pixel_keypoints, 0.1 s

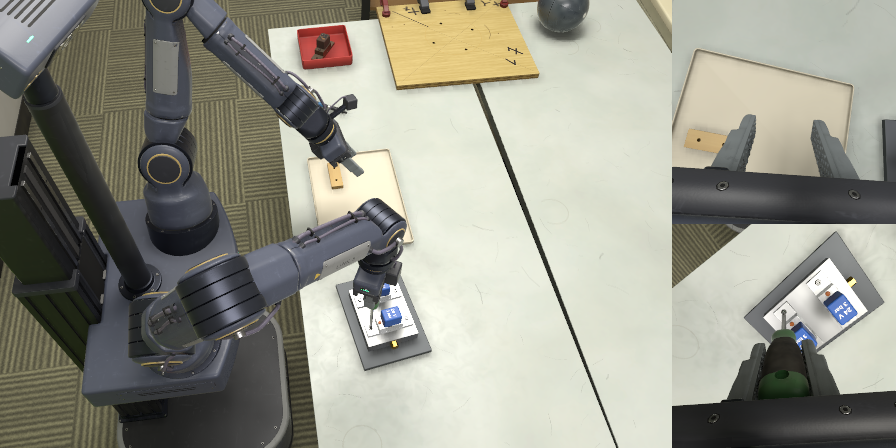R 70 132 1166, 1 58 81, 35 -76 54, 31. L 40 -141 1393, 54 42 73, 26 74 -62, 51. Base. Camera 1220, 0 -58 -82

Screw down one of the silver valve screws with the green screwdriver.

R539554501532608510540599493 L488364500 B500500500
